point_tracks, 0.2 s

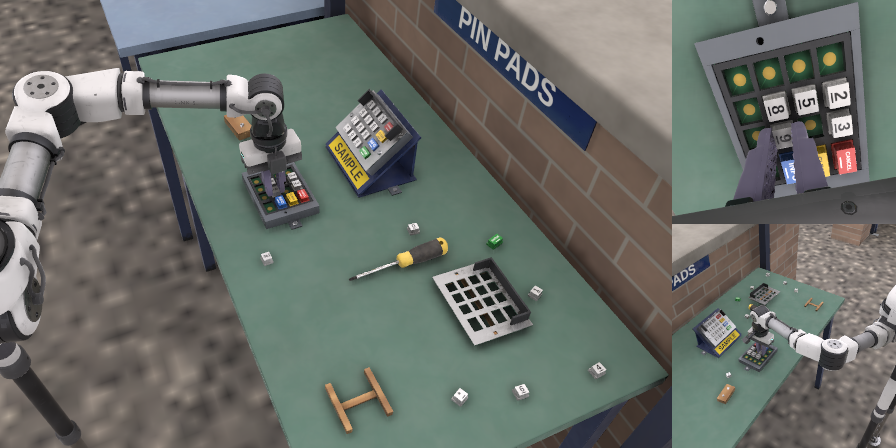R -126 -76 1262, 0 68 74, 91 -30 27, 15. Base. Camera 913, 1 -68 -73
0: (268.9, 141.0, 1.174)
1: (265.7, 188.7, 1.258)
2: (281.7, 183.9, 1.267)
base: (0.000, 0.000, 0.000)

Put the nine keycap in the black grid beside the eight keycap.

0: (268.9, 141.4, 1.175)
1: (263.4, 189.7, 1.257)
2: (284.0, 183.5, 1.269)
